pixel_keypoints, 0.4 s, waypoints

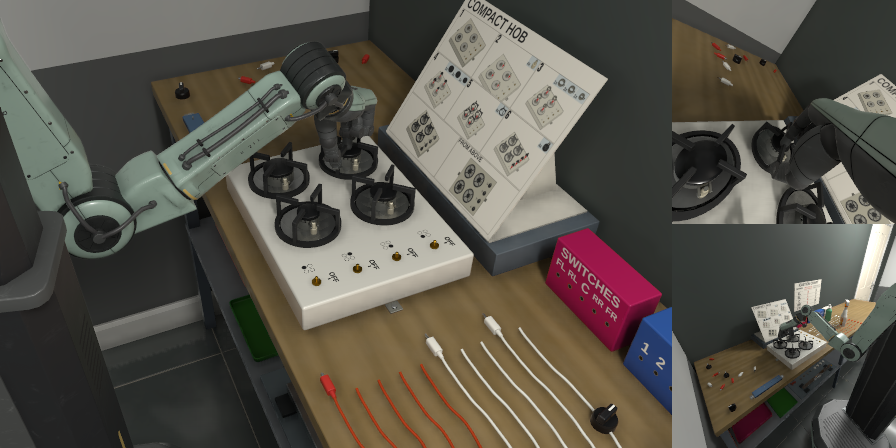R 10 -125 1152, 6 70 71, 37 -68 63, 17, tips 21 32 148, 21 82 149, 8 54 75, -13 51 67. Base. Camera 1559, 1 -77 -64

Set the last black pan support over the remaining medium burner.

R501303501503396506507385497t503522494i503478494m500499501r500499501 B500500500
